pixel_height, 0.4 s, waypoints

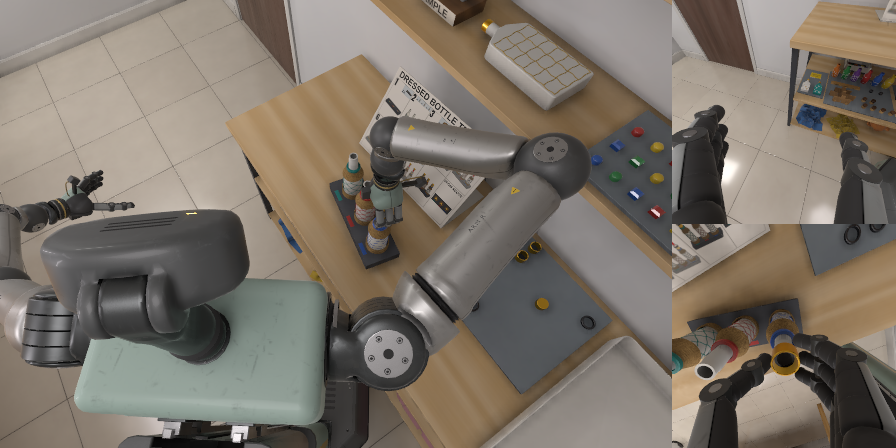R 97 914 469, 2 100 -3, 25 -4 -97, 28, tips 0 -22 144, 23 19 146, 0 23 147, -23 19 146. L -728 1063 628, 49 56 67, 78 6 -62, 126, tips 0 76 145, 23 -74 146, 0 -73 147, -23 -74 147. Base. Camera 1155, -2 90 43, 100 3 0

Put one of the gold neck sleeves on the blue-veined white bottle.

R381217207500500500486t500503499i500501500m500495499r500500500 L112191092t500500500i500500500m500500500r500500500 B500500500
